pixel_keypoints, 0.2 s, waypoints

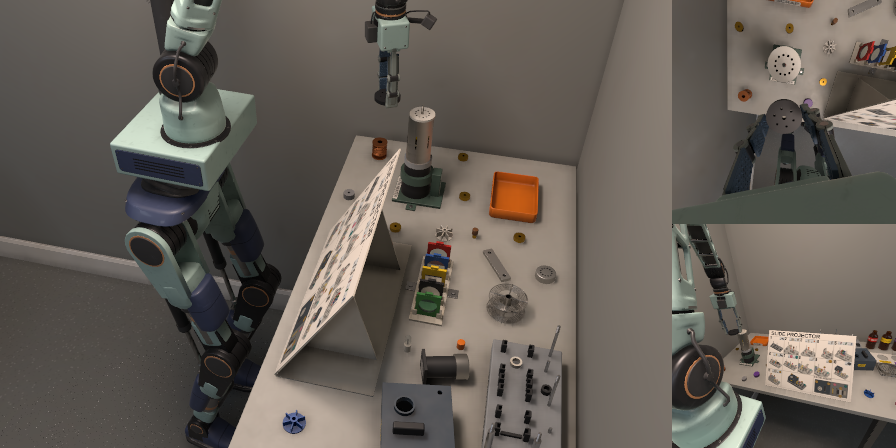R 116 -297 1571, 2 74 67, 18 65 -73, 57. Base. Camera 1109, 0 -75 -66

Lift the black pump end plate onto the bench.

R541252520537312517543335521 B500500500
